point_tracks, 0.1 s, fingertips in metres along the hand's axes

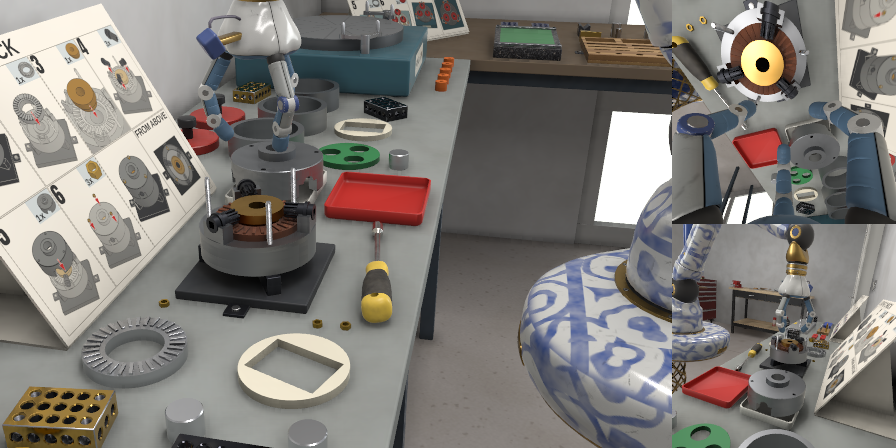R -87 -111 871, -2 90 43, -53 -37 76, 67, tips 0 -44 146, 35 20 146, -35 20 146. Base. Camera 426, 0 -91 -42
0: (257.9, 23.3, 0.819)
1: (278.4, 138.5, 0.838)
2: (244.3, 118.0, 0.904)
3 thumb: (0.000, -0.044, 0.146)
4 index: (0.035, 0.020, 0.146)
5 middle: (-0.035, 0.020, 0.146)
base: (0.000, 0.000, 0.000)

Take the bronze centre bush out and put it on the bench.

0: (254.3, 30.4, 0.791)
1: (277.7, 148.8, 0.811)
2: (239.4, 128.4, 0.873)
3 thumb: (0.000, -0.043, 0.146)
4 index: (0.035, 0.020, 0.147)
5 middle: (-0.035, 0.021, 0.147)
